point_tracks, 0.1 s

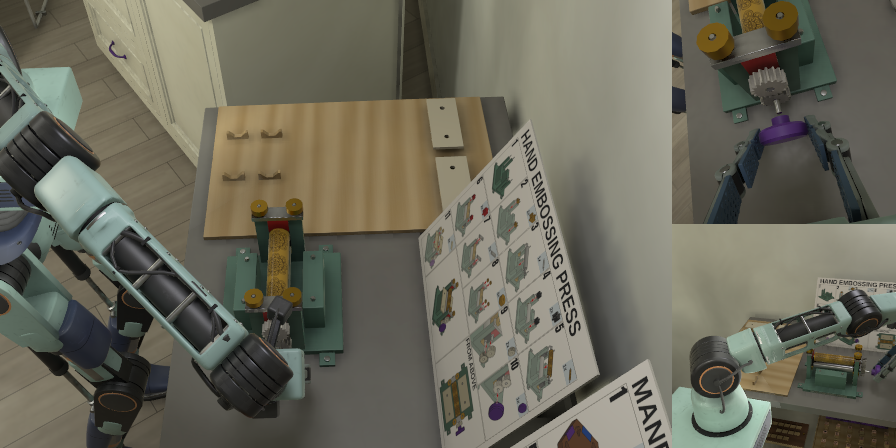R -84 212 1117, 2 19 98, 100 -3 -1, 56. Base. Camera 1046, -3 -65 -76
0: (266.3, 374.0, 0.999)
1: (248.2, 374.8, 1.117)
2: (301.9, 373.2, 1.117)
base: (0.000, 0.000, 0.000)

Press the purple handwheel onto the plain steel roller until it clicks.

0: (266.7, 370.6, 1.001)
1: (252.1, 371.7, 1.119)
2: (298.9, 370.3, 1.118)
